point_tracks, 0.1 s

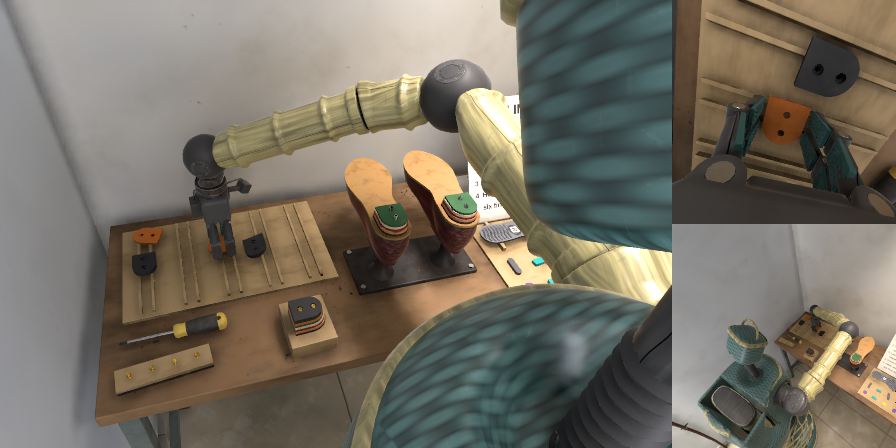R -260 38 1116, -3 73 68, 33 65 -69, 59. Base. Camera 822, 3 -74 -67
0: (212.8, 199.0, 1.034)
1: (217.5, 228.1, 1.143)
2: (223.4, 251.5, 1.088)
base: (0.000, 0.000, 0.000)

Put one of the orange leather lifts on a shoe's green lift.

0: (212.9, 198.4, 1.034)
1: (217.9, 229.2, 1.139)
2: (223.0, 249.4, 1.092)
